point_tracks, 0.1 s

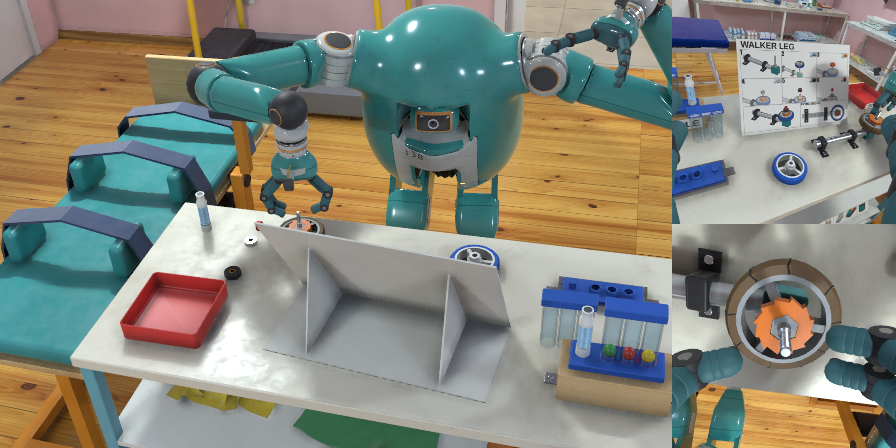R -75 -23 1747, 5 80 60, -100 1 7, 49, tips 0 -34 130, 12 32 132, -12 33 131. L 467 -303 1631, -65 62 -44, -75 -44 50, 126, tips 0 75 145, 12 -74 147, -12 -74 147. Base. Camera 1128, -8 -80 -59
0: (292.7, 161.3, 1.675)
1: (314.7, 211.2, 1.744)
2: (280.6, 211.6, 1.749)
3: (0.000, -0.034, 0.130)
4: (0.012, 0.032, 0.132)
5: (-0.012, 0.033, 0.131)
10: (615.9, 28.4, 1.683)
11: (549.4, 48.7, 1.668)
12: (618.6, 75.3, 1.594)
13: (0.000, 0.075, 0.145)
14: (0.012, -0.074, 0.147)
15: (-0.012, -0.074, 0.147)
base: (0.000, 0.000, 0.000)

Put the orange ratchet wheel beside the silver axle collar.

0: (294.2, 174.1, 1.695)
1: (315.7, 223.2, 1.764)
2: (281.8, 223.7, 1.768)
3: (0.000, -0.033, 0.131)
4: (0.012, 0.033, 0.132)
5: (-0.012, 0.032, 0.132)
10: (615.7, 28.3, 1.683)
11: (549.1, 48.6, 1.668)
12: (618.3, 75.2, 1.594)
